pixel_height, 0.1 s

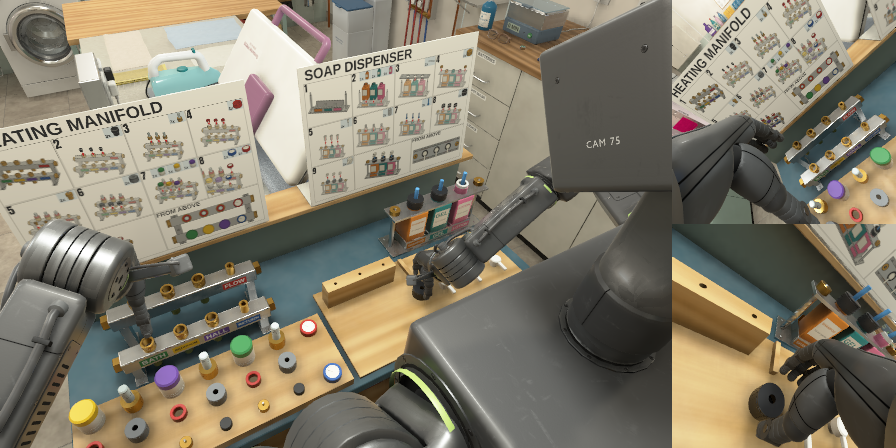R 197 744 590, 1 100 0, -12 0 99, 56, tips 12 5 104, 18 74 106, 4 74 106, -11 74 102, -23 75 92. L -253 463 335, 0 100 0, 46 0 -89, 81, tips 13 10 103, 18 -89 104, 3 -90 105, -11 -90 102, -24 -88 86. Base. Camera 794, 1 69 72, 100 -1 0

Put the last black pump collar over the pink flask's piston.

R421284043500500500493t500506500i500496500m500495500r500495500l500496500 L138299332500500500500 B500500500
